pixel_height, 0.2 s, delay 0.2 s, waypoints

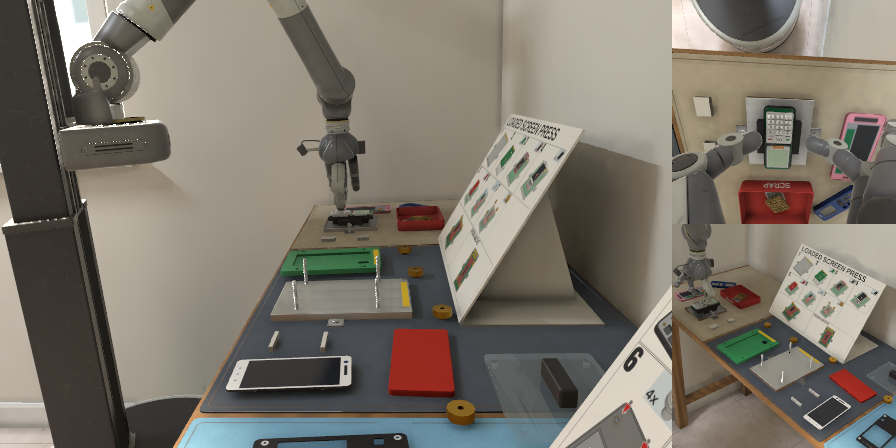R -1 266 1248, 0 100 2, 9 -2 100, 53, tips 0 -40 164, 30 125 157, 0 37 164, -30 125 157. Camera 326, -2 25 97, 100 6 0

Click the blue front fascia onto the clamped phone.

R341201060499500500499t500501498i500500500m500500500r500501500
